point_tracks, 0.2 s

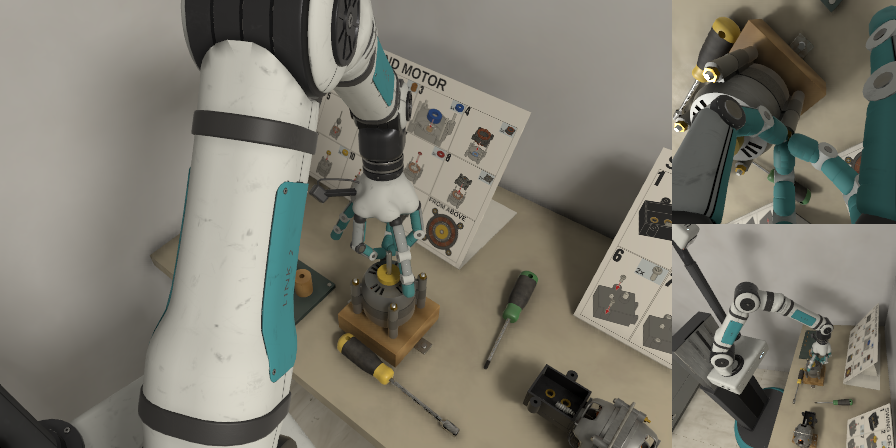R 80 47 906, 7 83 55, 82 -36 44, 4, tips 0 -10 134, 95 -31 143, 7 8 133, -5 8 134, -90 -30 145. Base. Camera 817, -6 -69 -73
0: (382.8, 187.9, 0.840)
1: (378.8, 255.5, 0.901)
2: (390.7, 249.6, 0.911)
3: (0.000, -0.010, 0.134)
4: (0.095, -0.031, 0.143)
5: (0.007, 0.008, 0.133)
6: (-0.005, 0.008, 0.134)
7: (-0.090, -0.030, 0.145)
base: (0.000, 0.000, 0.000)

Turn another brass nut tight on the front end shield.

0: (382.8, 188.0, 0.840)
1: (379.5, 255.2, 0.902)
2: (390.1, 249.9, 0.911)
3: (0.000, -0.011, 0.134)
4: (0.096, -0.031, 0.143)
5: (0.007, 0.008, 0.134)
6: (-0.005, 0.009, 0.134)
7: (-0.089, -0.030, 0.145)
